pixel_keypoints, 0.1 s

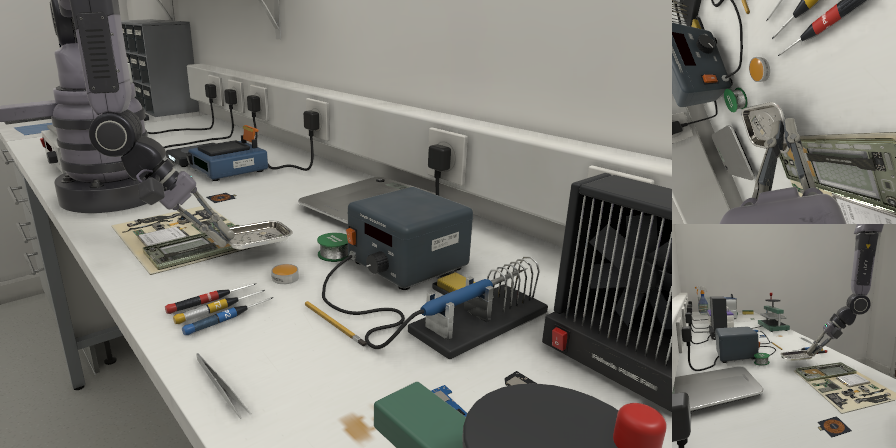R -169 14 832, 64 70 33, -70 70 -13, 2. Camera 368, -2 -93 -37

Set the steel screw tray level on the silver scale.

R351408527413488529405501529
